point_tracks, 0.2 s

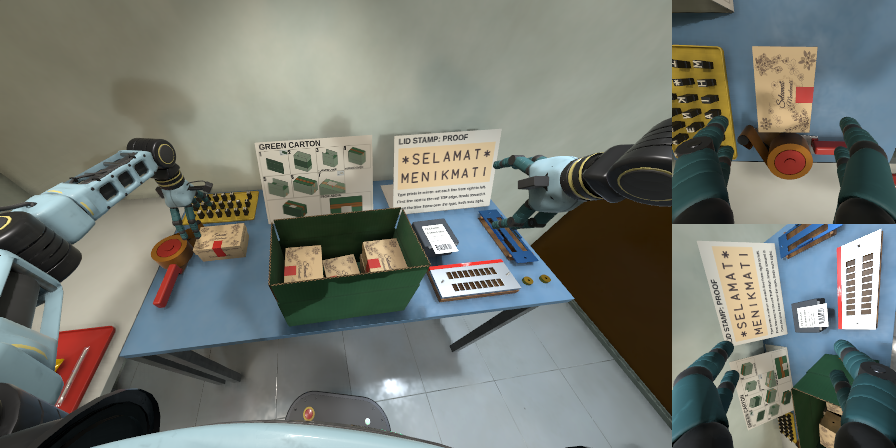R 341 -58 442, 3 2 100, -4 100 -2, 104, tips 18 -60 131, 19 60 131, -19 60 131, -19 -60 131. L -424 -18 684, 0 66 75, 13 75 -65, 112, tips 18 66 131, 19 -66 131, -19 -66 131, -19 66 131. Base. Head 6 49. Camera 667, 0 -66 -75
0: (569.7, 181.1, 0.322)
1: (508.4, 162.4, 0.443)
2: (506.9, 225.1, 0.441)
3: (0.018, -0.060, 0.131)
4: (0.019, 0.060, 0.131)
5: (-0.019, 0.060, 0.131)
6: (-0.019, -0.060, 0.131)
10: (175.2, 186.5, 0.594)
11: (189.8, 234.0, 0.641)
12: (201.8, 202.4, 0.727)
13: (0.018, 0.066, 0.131)
14: (0.019, -0.066, 0.131)
15: (-0.019, -0.066, 0.131)
16: (-0.019, 0.066, 0.131)
base: (0.000, 0.000, 0.000)
head: (0.098, 0.851)

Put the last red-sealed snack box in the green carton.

0: (569.3, 181.0, 0.322)
1: (508.2, 162.4, 0.443)
2: (506.8, 225.0, 0.441)
4: (0.019, 0.060, 0.132)
5: (-0.019, 0.060, 0.132)
10: (181.8, 196.0, 0.619)
11: (195.3, 241.0, 0.667)
12: (206.3, 209.6, 0.753)
14: (0.019, -0.066, 0.132)
15: (-0.019, -0.066, 0.132)
base: (0.000, 0.000, -0.001)
head: (0.101, 0.851)
